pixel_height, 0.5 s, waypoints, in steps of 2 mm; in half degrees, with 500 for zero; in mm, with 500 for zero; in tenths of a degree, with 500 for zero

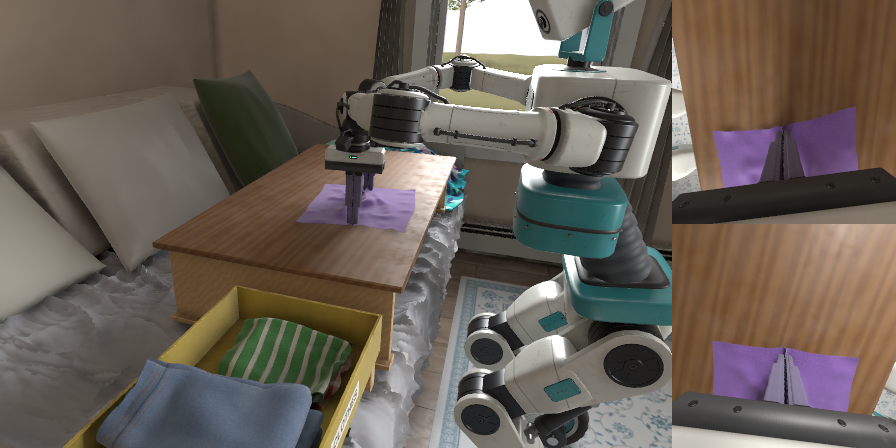R 100 414 1270, 0 100 1, 98 0 -22, 2. L 48 415 1028, 0 100 0, -98 0 22, 2. Base. Camera 1184, 1 39 92, 100 -2 0

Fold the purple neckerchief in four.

R368178395501501502498 L351209395500502503499 B500500500
